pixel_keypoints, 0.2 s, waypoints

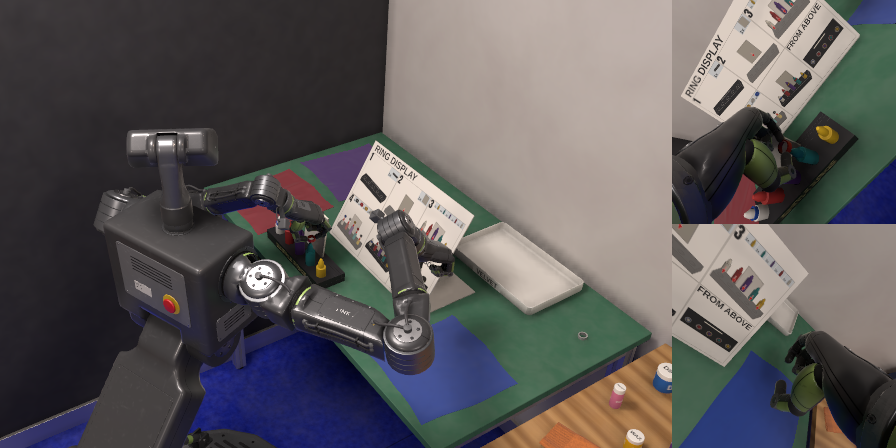R 221 130 1794, 7 84 54, 84 -34 41, 17, tips 17 25 106, 17 69 107, 6 43 74, -10 40 66, -21 40 59. L -65 42 2047, 2 70 71, -96 22 -19, 8, tips 18 -30 106, 18 -63 107, 6 -44 64, -10 -42 57, -21 -41 52. Base. Camera 1347, 1 -81 -59

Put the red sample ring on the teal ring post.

R593519500586588499601577501t499500500i500500500m500500500r500501499l500500500 L472477502470526502478523501t500498499i500504499m500500501r500500500l501501501 B500500500
